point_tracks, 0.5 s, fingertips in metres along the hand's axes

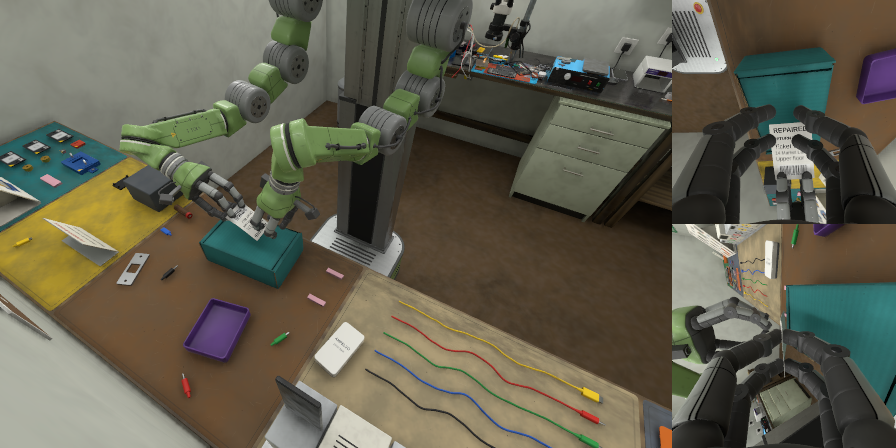R -241 -33 768, 79 60 15, -47 43 77, 0, tips 19 -7 146, 18 4 146, -18 5 146, -18 -6 146. L -148 2 756, -30 54 78, -51 60 -61, 18, tips 18 17 147, 18 -17 147, -18 -17 146, -18 17 147. Base. Camera 712, 2 -67 -74
0: (190.3, 177.5, 0.751)
1: (234.3, 207.1, 0.761)
2: (232.4, 211.0, 0.776)
3 thumb: (0.019, -0.007, 0.146)
4 index: (0.018, 0.004, 0.146)
5 middle: (-0.018, 0.005, 0.146)
6 ring: (-0.018, -0.006, 0.146)
10: (280.2, 192.0, 0.662)
11: (266.3, 228.8, 0.744)
12: (276.5, 218.9, 0.767)
13 thumb: (0.018, 0.017, 0.147)
14 index: (0.018, -0.017, 0.147)
15 middle: (-0.018, -0.017, 0.146)
16 ring: (-0.018, 0.017, 0.147)
base: (0.000, 0.000, 0.000)

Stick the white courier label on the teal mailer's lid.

0: (194.5, 186.3, 0.769)
1: (237.5, 215.1, 0.779)
2: (235.5, 218.8, 0.794)
3 thumb: (0.019, 0.004, 0.140)
4 index: (0.018, -0.013, 0.137)
5 middle: (-0.018, -0.011, 0.137)
6 ring: (-0.018, 0.013, 0.136)
10: (280.3, 191.8, 0.662)
11: (266.3, 228.7, 0.744)
12: (276.6, 218.8, 0.768)
16 ring: (-0.018, 0.017, 0.146)
